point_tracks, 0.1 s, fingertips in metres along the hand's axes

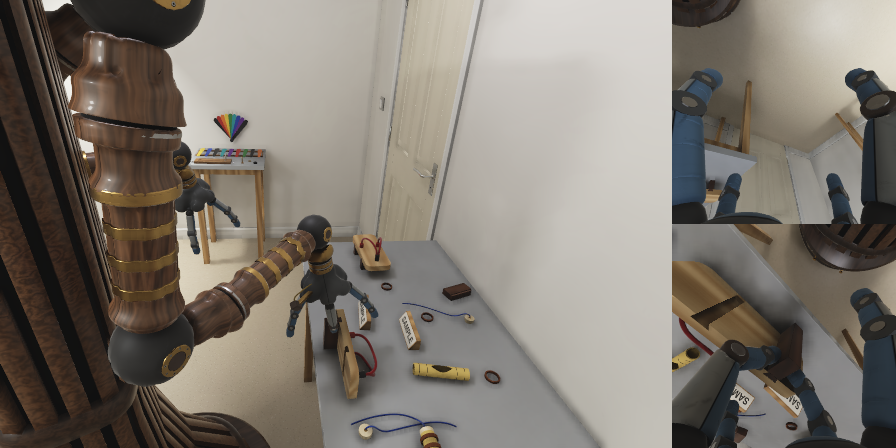R -10 266 962, 14 88 46, -16 -44 88, 14, tips 0 -18 178, 116 0 177, 0 16 177, -116 0 177. L -445 1 1197, 0 69 73, -100 4 -3, 195, tips 0 110 179, 110 0 179, 0 -110 179, -110 0 179. Base. Camera 757, 6 -89 -45
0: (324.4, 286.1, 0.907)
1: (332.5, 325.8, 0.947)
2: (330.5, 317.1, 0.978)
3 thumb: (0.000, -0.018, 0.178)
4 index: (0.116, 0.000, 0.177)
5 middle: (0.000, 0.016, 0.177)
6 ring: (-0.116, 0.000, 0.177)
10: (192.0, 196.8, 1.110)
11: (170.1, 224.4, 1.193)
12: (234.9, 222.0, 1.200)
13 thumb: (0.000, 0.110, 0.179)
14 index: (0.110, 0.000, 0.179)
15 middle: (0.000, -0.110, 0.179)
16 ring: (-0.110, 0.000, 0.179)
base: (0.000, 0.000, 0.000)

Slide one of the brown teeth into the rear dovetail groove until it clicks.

0: (324.5, 285.1, 0.905)
1: (331.9, 323.2, 0.951)
2: (330.8, 318.0, 0.969)
3 thumb: (0.000, 0.014, 0.155)
5 middle: (0.000, -0.029, 0.140)
10: (192.5, 196.6, 1.110)
11: (170.5, 224.2, 1.194)
12: (235.2, 221.9, 1.200)
